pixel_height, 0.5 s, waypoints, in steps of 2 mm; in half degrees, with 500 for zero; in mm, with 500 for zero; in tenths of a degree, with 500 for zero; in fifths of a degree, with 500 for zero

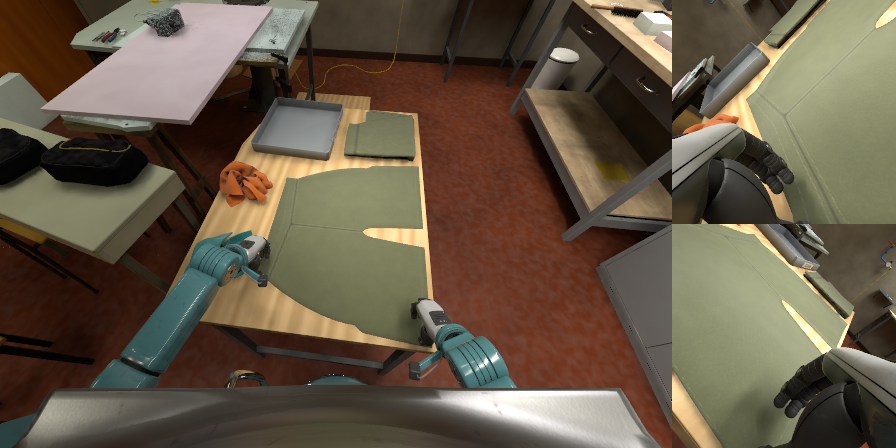R 199 663 163, 0 100 0, -4 0 100, 40, tips 15 19 124, 21 74 125, 4 74 125. L -205 664 332, 0 100 0, -13 0 -99, 40, tips 15 -20 124, 21 -74 125, 4 -75 125. Base. Head 0 55. Camera 1423, 0 82 57, 100 0 0

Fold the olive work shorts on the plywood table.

R416328369500500500501t500500500i500500500m500500500 L263265369500500500499t500500500i500500500m500501500 B500500500 E500500
